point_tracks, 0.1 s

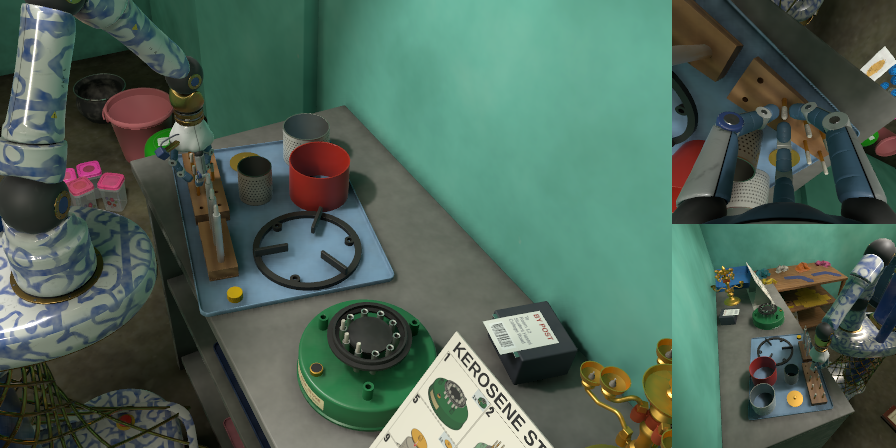R -307 -105 1525, -4 74 67, -48 -60 64, 15, tips 0 -15 147, 14 8 147, -13 8 147. Base. Camera 1052, 4 -74 -68
0: (189.9, 129.6, 1.445)
1: (198.1, 179.5, 1.514)
2: (192.5, 170.6, 1.536)
3: (0.000, -0.015, 0.147)
4: (0.014, 0.008, 0.147)
5: (-0.013, 0.008, 0.147)
base: (0.000, 0.000, 0.000)

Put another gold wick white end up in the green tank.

0: (190.3, 133.2, 1.451)
1: (197.7, 181.5, 1.524)
2: (193.8, 175.1, 1.540)
3: (0.000, -0.009, 0.147)
4: (0.009, 0.005, 0.147)
5: (-0.010, 0.006, 0.147)
